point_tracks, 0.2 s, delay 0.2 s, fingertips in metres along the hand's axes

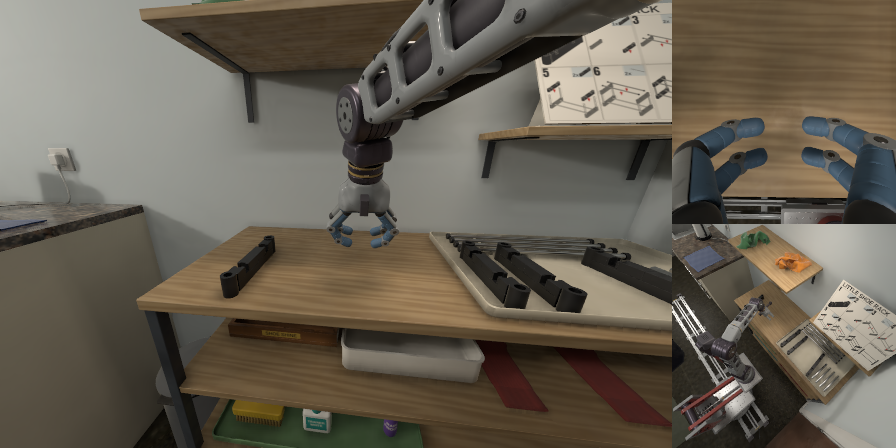R 54 35 482, 3 78 63, 100 4 -9, 36, tips 18 -26 131, 18 26 131, -18 26 131, -18 -26 131. Base. Head 7 18. Camera 271, 0 -95 -31
0: (363.2, 190.6, 0.407)
1: (347.0, 238.8, 0.484)
2: (373.5, 240.0, 0.479)
3 thumb: (0.018, -0.026, 0.131)
4 index: (0.018, 0.026, 0.131)
5 middle: (-0.018, 0.026, 0.131)
6 ring: (-0.018, -0.026, 0.131)
base: (0.000, 0.000, 0.000)
head: (0.121, 0.313)

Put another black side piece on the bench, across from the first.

0: (425.3, 190.5, 0.393)
1: (398.3, 240.4, 0.470)
2: (426.2, 241.3, 0.466)
3 thumb: (0.018, -0.027, 0.130)
head: (0.118, 0.313)
